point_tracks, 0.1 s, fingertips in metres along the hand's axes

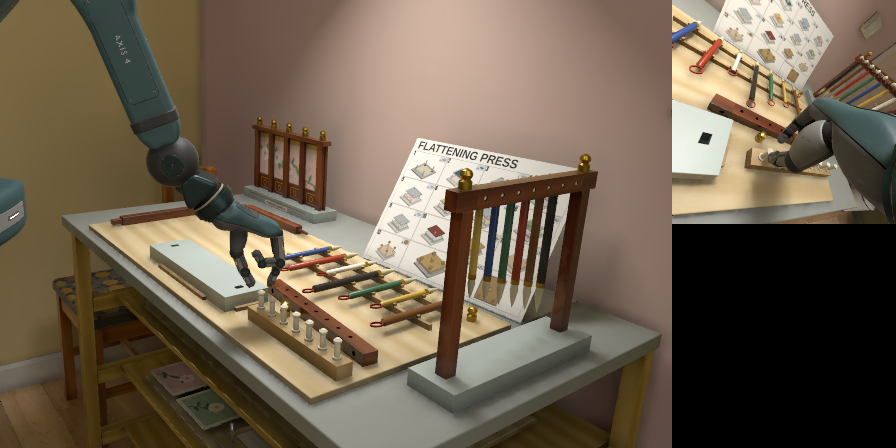R -122 87 1028, 5 95 30, 98 -11 18, 9, tips 15 30 125, 15 64 126, 7 43 74. Base. Camera 462, 5 -96 -28
0: (253.2, 205.8, 0.993)
1: (251.3, 277.6, 1.026)
2: (268.8, 275.4, 1.031)
3 thumb: (0.015, 0.030, 0.125)
4 index: (0.015, 0.064, 0.126)
5 middle: (0.007, 0.043, 0.074)
base: (0.000, 0.000, 0.000)

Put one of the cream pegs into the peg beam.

0: (253.3, 207.7, 0.994)
1: (251.3, 279.4, 1.026)
2: (268.8, 277.1, 1.032)
3 thumb: (0.016, 0.029, 0.124)
5 middle: (0.007, 0.043, 0.075)
